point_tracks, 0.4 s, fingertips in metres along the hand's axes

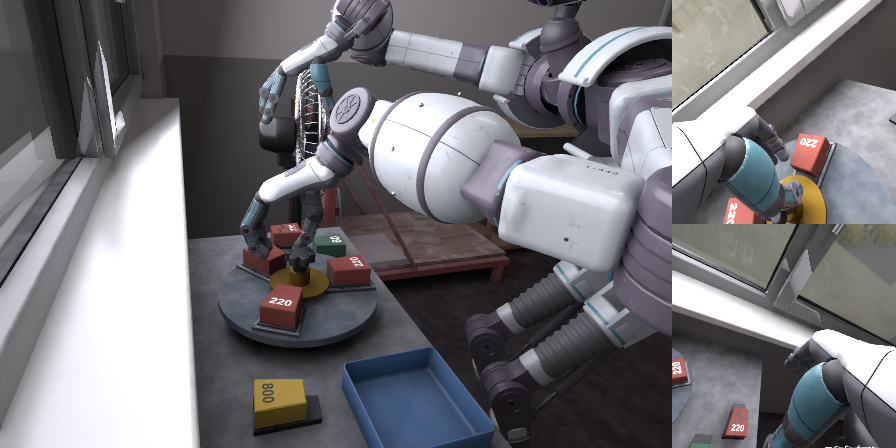R -76 -226 934, -6 91 41, -100 -7 2, 119, tips 21 -14 152, 30 130 154, 6 130 155. L -86 37 764, -6 90 42, 100 3 9, 38, tips 31 -35 151, 29 -92 154, 6 -96 154. Camera 484, 6 -91 -41
0: (300.9, 56.8, 0.885)
1: (331.9, 119.0, 0.933)
2: (266.9, 114.5, 0.936)
3 thumb: (0.021, -0.014, 0.152)
4 index: (0.030, 0.130, 0.154)
5 middle: (0.006, 0.130, 0.155)
10: (286.7, 178.8, 0.714)
11: (302.2, 244.4, 0.767)
12: (268.7, 243.6, 0.762)
13 thumb: (0.031, -0.035, 0.151)
14 index: (0.029, -0.092, 0.154)
15 middle: (0.006, -0.096, 0.154)

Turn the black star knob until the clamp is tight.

0: (300.9, 56.7, 0.884)
1: (331.9, 119.1, 0.932)
2: (266.9, 114.5, 0.935)
10: (291.5, 186.8, 0.682)
11: (312.6, 253.9, 0.739)
12: (266.4, 255.1, 0.725)
13 thumb: (0.019, -0.014, 0.154)
14 index: (0.030, -0.093, 0.155)
15 middle: (0.006, -0.094, 0.155)
